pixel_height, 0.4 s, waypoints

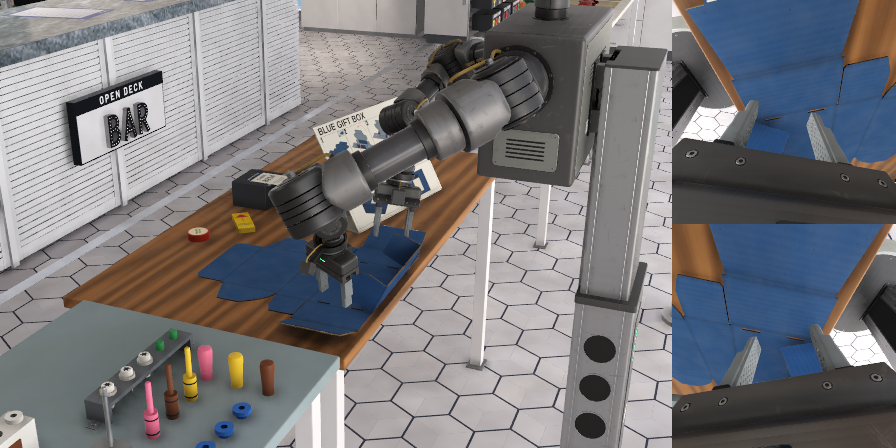R 128 855 1986, -15 96 -22, 99 15 -2, 63. L -9 857 1672, 6 96 26, -68 -15 71, 62. Base. Camera 924, 0 39 92, 100 1 0

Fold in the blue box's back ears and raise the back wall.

R366227071514433509497 L305286070497566516500 B500500500
